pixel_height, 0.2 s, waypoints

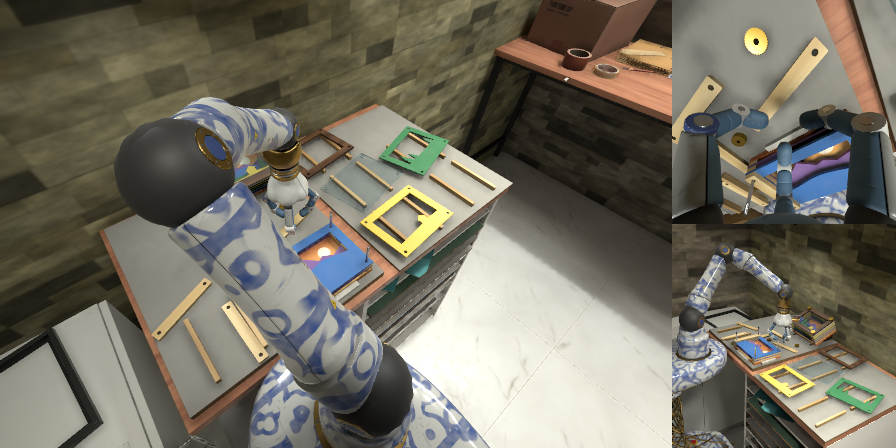R -103 597 510, 0 100 -1, 89 0 -45, 38, tips 0 -27 133, 24 13 133, -23 14 133. Base. Camera 663, 0 77 64, 100 0 0

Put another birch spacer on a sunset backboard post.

R293218051500514500501t500500500i500500500m499500500 B500500500
